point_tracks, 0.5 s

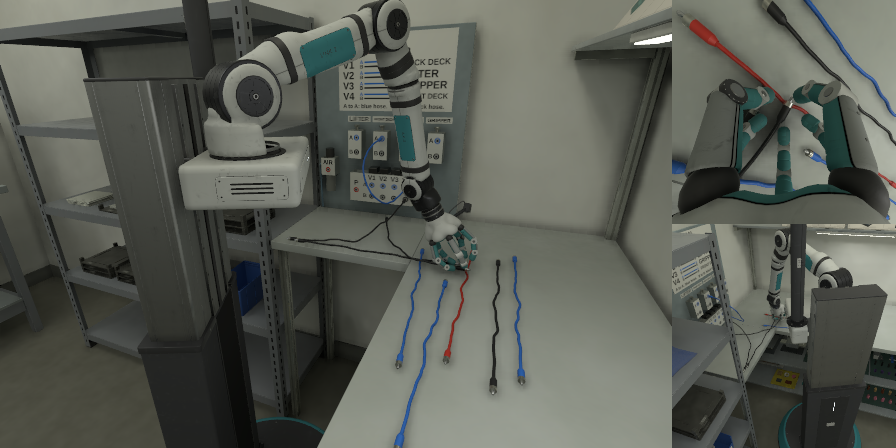R 356 104 1051, 52 84 15, -55 46 -69, 47, tips 0 -32 147, 30 -10 146, 19 26 146, -19 25 146, -30 -10 146. Base. Camera 530, -2 -93 -37
0: (439.2, 224.1, 1.033)
1: (462.9, 253.3, 1.075)
2: (455.5, 265.8, 1.028)
3: (0.000, -0.032, 0.147)
4: (0.030, -0.010, 0.146)
5: (0.019, 0.026, 0.146)
6: (-0.019, 0.025, 0.146)
7: (-0.030, -0.010, 0.146)
base: (0.000, 0.000, 0.000)

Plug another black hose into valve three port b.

0: (437.2, 225.7, 1.032)
1: (460.4, 255.6, 1.070)
2: (454.0, 266.4, 1.030)
3: (0.000, -0.026, 0.147)
4: (0.026, -0.008, 0.147)
5: (0.015, 0.021, 0.146)
6: (-0.016, 0.022, 0.147)
7: (-0.025, -0.008, 0.147)
